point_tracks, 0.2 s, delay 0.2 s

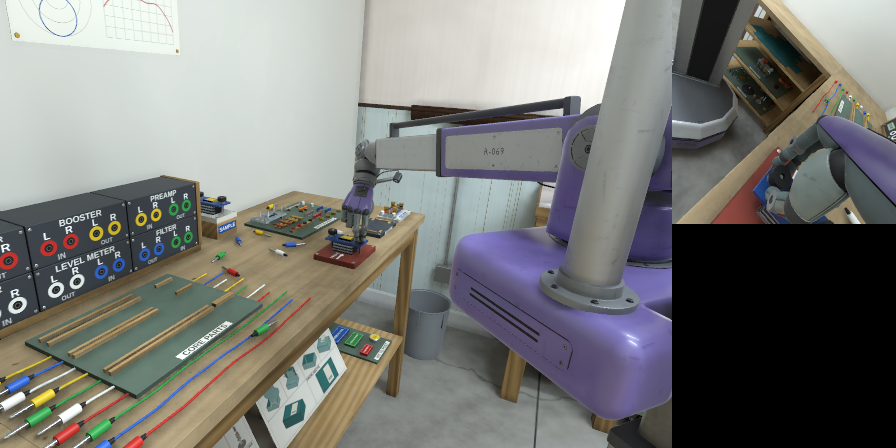R 68 31 1166, -6 94 33, -25 30 -92, 21, tips 15 29 122, 24 65 123, 6 66 122, -8 32 78, -18 32 71. Base. Camera 466, 5 -95 -32
0: (364.3, 191.3, 1.127)
1: (361.9, 232.0, 1.185)
2: (358.9, 237.0, 1.147)
3: (0.015, 0.029, 0.122)
4: (0.024, 0.065, 0.123)
5: (0.006, 0.066, 0.122)
6: (-0.008, 0.032, 0.078)
7: (-0.018, 0.032, 0.071)
base: (0.000, 0.000, 0.000)

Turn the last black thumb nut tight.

0: (363.8, 190.7, 1.128)
1: (360.7, 232.5, 1.178)
2: (360.4, 235.6, 1.155)
3: (0.016, 0.039, 0.119)
4: (0.023, 0.059, 0.122)
5: (0.006, 0.062, 0.121)
6: (-0.008, 0.031, 0.076)
7: (-0.017, 0.032, 0.068)
